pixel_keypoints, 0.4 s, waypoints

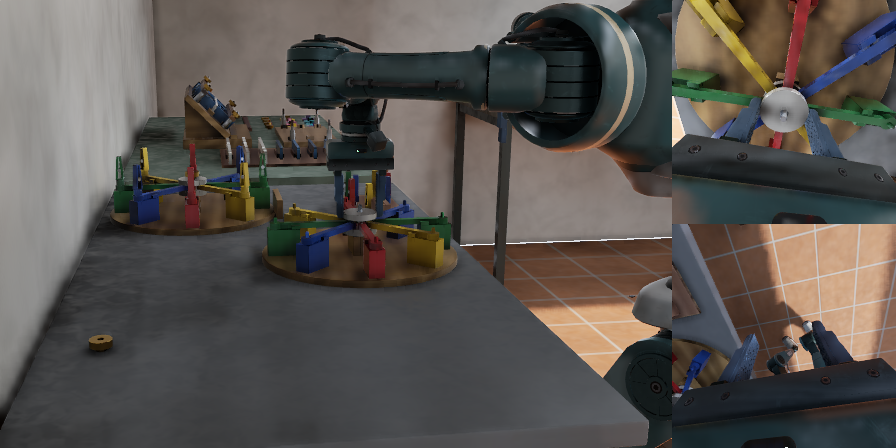R 369 -175 1722, -1 97 25, 99 -4 17, 69. L 41 -25 1497, 0 97 25, -100 2 -8, 57. Base. Camera 427, 0 -97 -24

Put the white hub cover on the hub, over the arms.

L523377501504481501541479500 B500500500
